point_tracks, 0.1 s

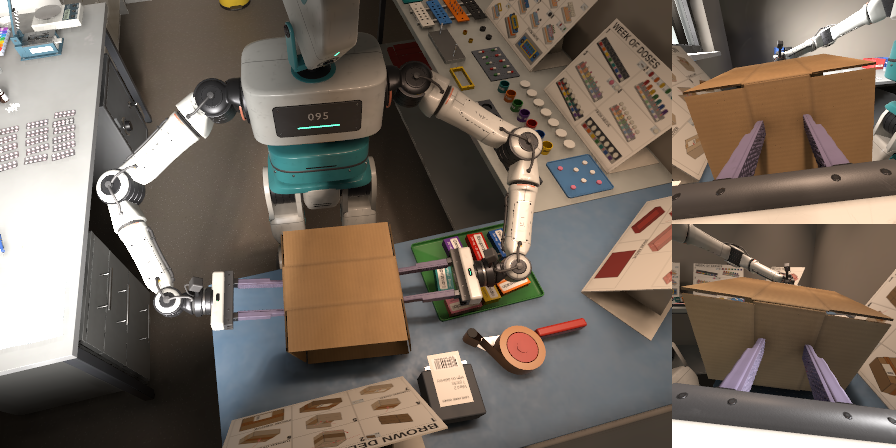R -124 177 1015, 98 -1 20, 10 89 -45, 60. L 169 148 1027, -98 17 11, -10 -89 45, 60. Base. Camera 1086, -1 -54 -84
0: (231.5, 298.8, 0.991)
1: (282.4, 280.9, 1.033)
2: (283.7, 313.1, 0.997)
10: (454.7, 276.4, 1.013)
11: (401.8, 268.6, 1.044)
12: (407.6, 300.0, 1.009)
base: (0.000, 0.000, 0.000)

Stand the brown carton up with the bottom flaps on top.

0: (230.9, 297.7, 0.971)
1: (282.5, 277.4, 1.007)
2: (284.5, 311.3, 0.983)
10: (456.1, 275.6, 0.993)
11: (402.3, 265.6, 1.019)
12: (407.3, 298.8, 0.994)
